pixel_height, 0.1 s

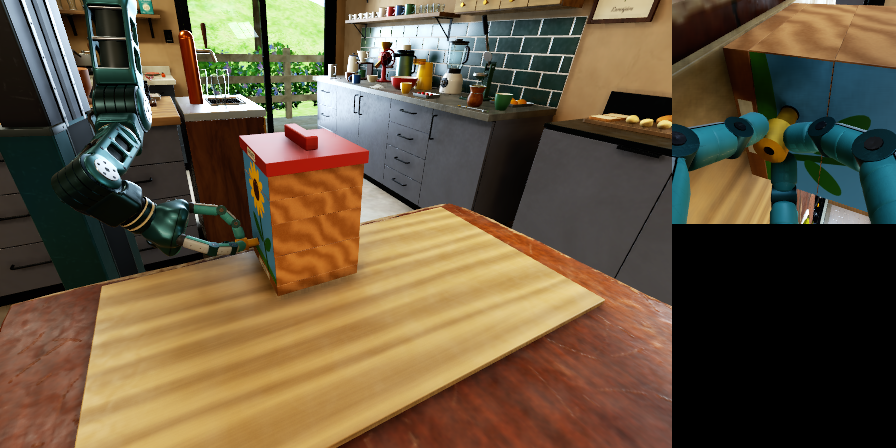R -176 327 526, 90 36 23, 42 -83 -37, 16, tips 0 -21 152, 8 4 147, -16 9 151. Base. Camera 400, 1 48 88, 100 -3 0

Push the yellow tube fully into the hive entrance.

R240238073500500500485t500511495i496498498m513489492 B500500500
